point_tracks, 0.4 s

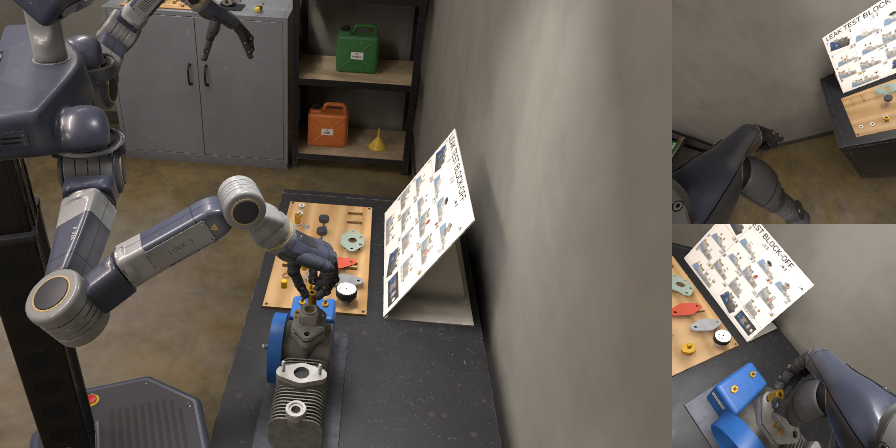R -41 118 1114, 0 85 53, 96 -14 23, 7, tips 15 33 124, 23 55 125, 6 55 126, -10 43 57, -21 41 52. L -280 -436 1617, -4 84 55, -95 14 -29, 96, tips 15 12 123, 21 -106 124, 4 -106 125, -13 -107 122, -28 -104 102. Base. Camera 887, 4 -84 -55
0: (310.8, 232.9, 1.051)
1: (304.6, 290.8, 1.111)
2: (319.4, 288.3, 1.117)
3: (0.015, 0.033, 0.124)
4: (0.023, 0.055, 0.125)
5: (0.006, 0.055, 0.126)
6: (-0.010, 0.043, 0.057)
7: (-0.021, 0.041, 0.052)
10: (224.1, 6.5, 1.552)
11: (203.9, 55.5, 1.600)
12: (248.6, 52.7, 1.634)
13: (0.015, 0.012, 0.123)
14: (0.021, -0.106, 0.124)
15: (0.004, -0.106, 0.125)
16: (-0.013, -0.107, 0.122)
17: (-0.028, -0.104, 0.102)
base: (0.000, 0.000, 0.000)

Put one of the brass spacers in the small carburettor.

0: (310.9, 234.1, 1.052)
1: (306.7, 291.5, 1.113)
2: (317.6, 289.7, 1.118)
3: (0.016, 0.041, 0.122)
4: (0.022, 0.049, 0.124)
5: (0.006, 0.051, 0.124)
10: (224.1, 6.5, 1.552)
11: (204.0, 55.5, 1.600)
12: (248.7, 52.8, 1.634)
